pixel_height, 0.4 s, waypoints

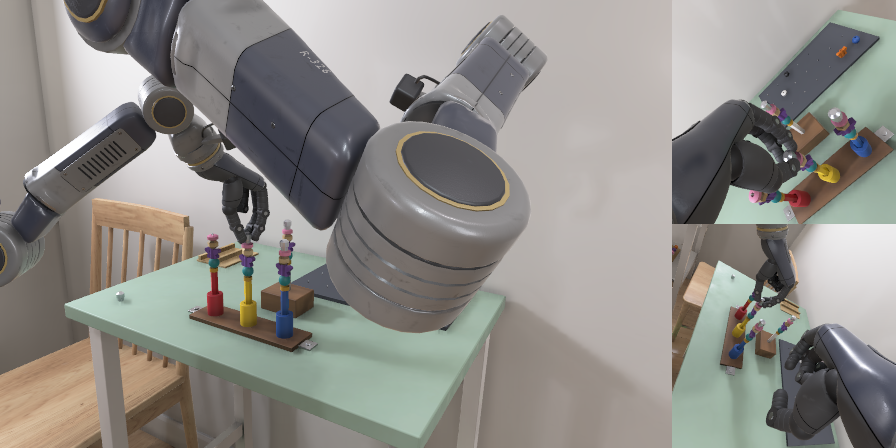R 60 149 626, -11 98 14, -63 -17 75, 14, tips 17 27 106, 17 67 108, 6 44 74, -10 40 66, -21 39 59. L -142 223 762, 1 100 2, -65 3 -76, 4, tips 19 -38 124, 25 -59 125, 6 -55 124, -9 -40 61, -21 -40 55. Base. Camera 391, 1 26 97, 100 -2 0

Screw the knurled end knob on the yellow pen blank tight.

R379211242500500500501t500500500i500500500m500500500r500500500l500500500 L245232169501584499496t496487496i497509497m500502499r500500497l500500498 B500500500
